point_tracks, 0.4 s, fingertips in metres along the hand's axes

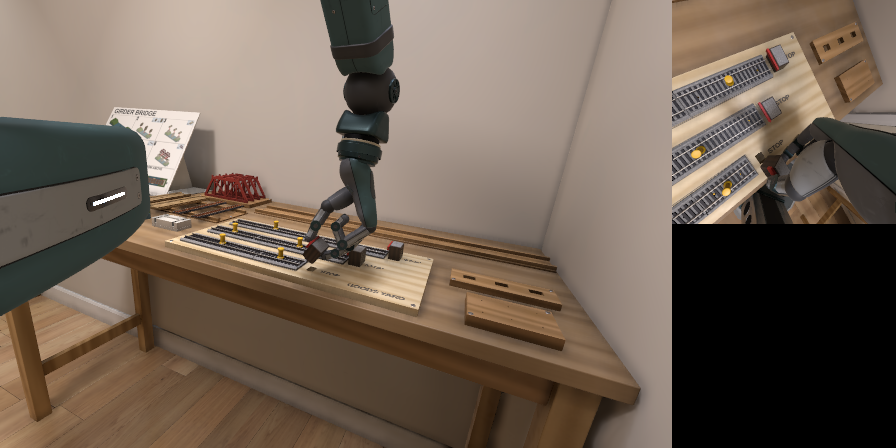R -25 31 480, -74 66 15, 66 75 -2, 10, tips 15 30 125, 15 66 126, 6 45 63. Base. Camera 226, 8 -96 -27
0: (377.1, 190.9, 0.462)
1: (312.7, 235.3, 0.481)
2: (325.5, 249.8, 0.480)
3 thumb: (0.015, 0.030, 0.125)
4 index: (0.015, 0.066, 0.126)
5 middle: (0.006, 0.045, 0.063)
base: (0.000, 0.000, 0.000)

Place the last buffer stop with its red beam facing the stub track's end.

0: (377.1, 199.2, 0.475)
1: (316.8, 244.7, 0.494)
2: (325.1, 253.9, 0.493)
3 thumb: (0.016, 0.038, 0.122)
4 index: (0.016, 0.058, 0.124)
